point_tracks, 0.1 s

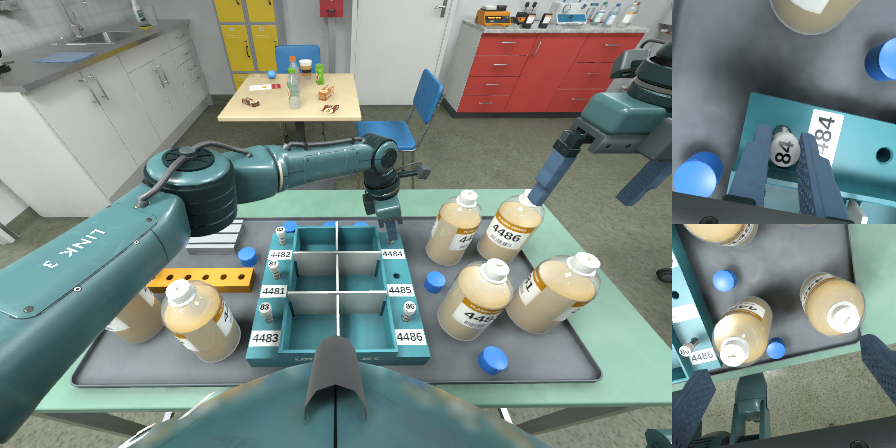R 328 -39 346, 0 71 71, 100 0 0, 110. L 130 16 611, 28 68 68, 1 70 -71, 20. Base. Head 0 45. Camera 532, 0 -71 -71
0: (663.8, 99.1, 0.261)
1: (534.0, 193.7, 0.346)
2: (632.9, 193.8, 0.345)
10: (382.8, 190.5, 0.529)
11: (392.1, 236.2, 0.596)
12: (389.4, 223.8, 0.625)
base: (0.000, 0.000, 0.000)
head: (-0.001, 0.785)

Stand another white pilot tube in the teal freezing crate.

0: (663.3, 98.9, 0.261)
1: (533.9, 193.5, 0.346)
2: (632.6, 193.6, 0.346)
10: (382.3, 190.8, 0.530)
11: (392.3, 239.4, 0.591)
12: (388.3, 221.5, 0.632)
